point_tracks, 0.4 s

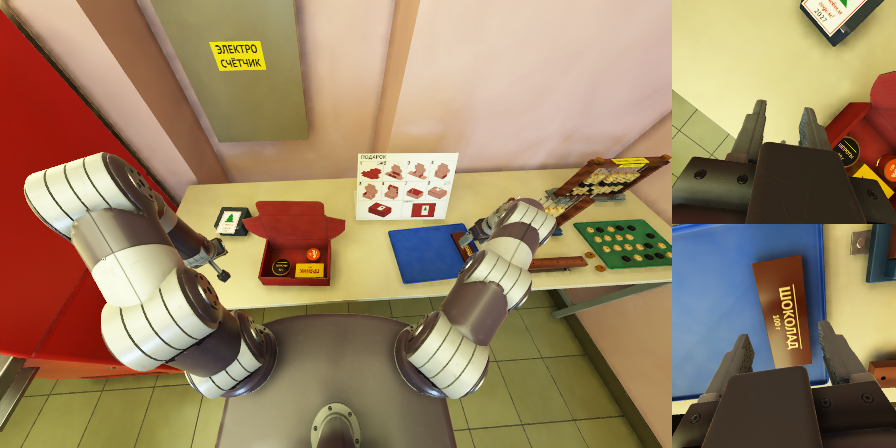R 550 71 909, -2 47 88, 99 -12 8, 73. L -397 102 736, -26 19 94, 83 -46 33, 38. Base. Head 0 54. Camera 853, 0 -58 -81
0: (489.1, 227.2, 0.803)
1: (459.8, 242.0, 0.905)
2: (481.3, 239.1, 0.913)
10: (203.5, 251.4, 0.622)
11: (222.9, 249.7, 0.745)
12: (205.1, 258.7, 0.726)
base: (0.000, 0.000, 0.000)
head: (0.001, 0.949)

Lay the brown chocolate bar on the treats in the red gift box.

0: (486.3, 229.4, 0.818)
1: (457.9, 243.6, 0.921)
2: (479.4, 241.0, 0.927)
10: (203.6, 251.4, 0.622)
11: (223.0, 249.7, 0.745)
12: (205.2, 258.7, 0.726)
